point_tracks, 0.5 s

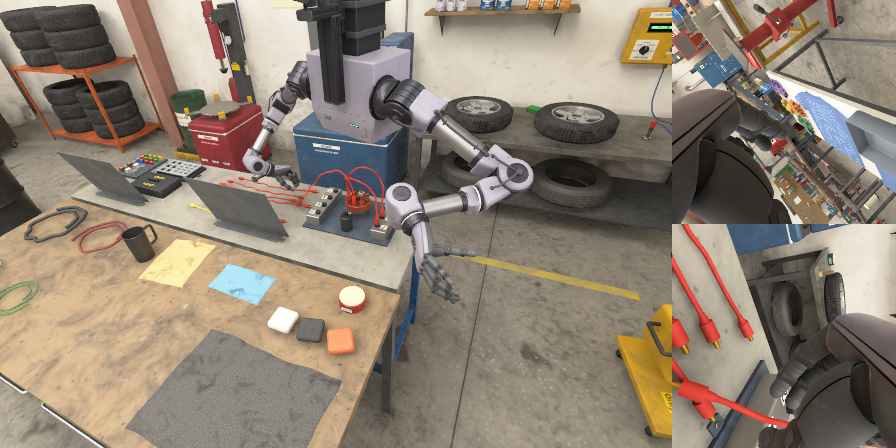R -205 -181 1706, 65 72 25, 38 -59 71, 25, tips 15 27 124, 22 67 126, 5 67 125, -11 40 66, -27 38 59. L 273 109 761, 86 39 -32, 50 -76 41, 96, tips 15 12 123, 26 -105 124, 5 -106 125, -16 -106 122, -40 -102 103. Base. Camera 1019, -8 -79 -61
0: (275.8, 166.9, 1.676)
1: (290.7, 188.1, 1.690)
2: (295.0, 183.3, 1.722)
3: (0.015, 0.027, 0.124)
4: (0.022, 0.067, 0.126)
5: (0.005, 0.067, 0.125)
6: (-0.011, 0.040, 0.066)
7: (-0.027, 0.038, 0.059)
10: (409.8, 250.1, 0.800)
11: (470.4, 252.1, 0.785)
12: (451.4, 295.9, 0.737)
13: (0.015, 0.012, 0.123)
14: (0.026, -0.105, 0.124)
15: (0.005, -0.106, 0.125)
16: (-0.016, -0.106, 0.122)
17: (-0.040, -0.102, 0.103)
base: (0.000, 0.000, 0.000)

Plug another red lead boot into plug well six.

0: (277.9, 168.7, 1.683)
1: (292.7, 189.8, 1.709)
2: (296.4, 184.2, 1.745)
3: (0.015, 0.025, 0.124)
4: (0.022, 0.069, 0.126)
5: (0.005, 0.069, 0.125)
10: (410.0, 250.1, 0.800)
11: (470.7, 252.0, 0.785)
12: (451.7, 295.9, 0.737)
